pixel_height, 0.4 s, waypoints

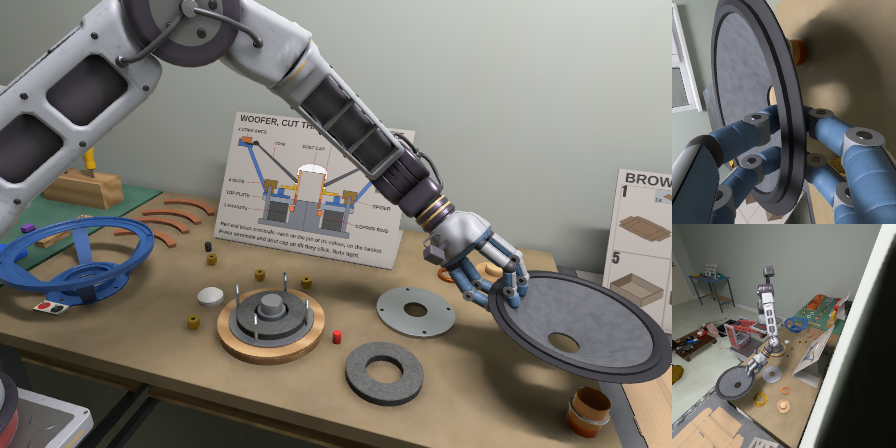R 277 366 516, 68 57 -47, -48 82 30, 0, tips 18 -5 146, 18 7 146, -18 6 146, -18 -7 146. Base. Camera 488, 2 45 89, 100 -5 0

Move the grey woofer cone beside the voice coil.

R539327118499512499501t500525484i500464475m500464474r500535475
